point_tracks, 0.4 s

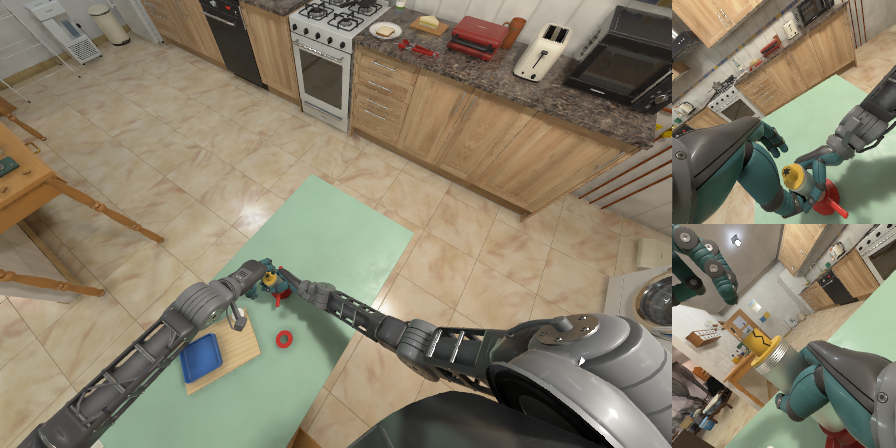R -258 225 804, -92 38 3, -33 -84 42, 0, tips 16 41 121, 21 59 122, 5 49 122, -12 57 119. L -219 176 673, -1 44 90, -44 80 -40, 65, tips 15 -7 124, 24 -87 126, 6 -86 125, -10 -40 66. Base. Camera 1740, 0 -44 -90
0: (293.7, 273.2, 0.800)
1: (263.6, 288.4, 0.800)
2: (262.5, 283.0, 0.809)
3: (0.016, 0.041, 0.121)
4: (0.021, 0.059, 0.122)
5: (0.005, 0.049, 0.122)
6: (-0.012, 0.057, 0.119)
10: (248.7, 271.5, 0.566)
11: (253.9, 294.6, 0.656)
12: (269.9, 269.0, 0.690)
13: (0.015, -0.007, 0.124)
14: (0.024, -0.087, 0.126)
15: (0.006, -0.086, 0.125)
16: (-0.010, -0.040, 0.066)
base: (0.000, 0.000, 0.000)

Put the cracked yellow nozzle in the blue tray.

3: (0.017, 0.063, 0.111)
4: (0.021, 0.050, 0.119)
5: (0.005, 0.045, 0.120)
6: (-0.012, 0.055, 0.118)
10: (248.5, 259.5, 0.579)
11: (253.5, 283.2, 0.671)
12: (269.7, 259.0, 0.704)
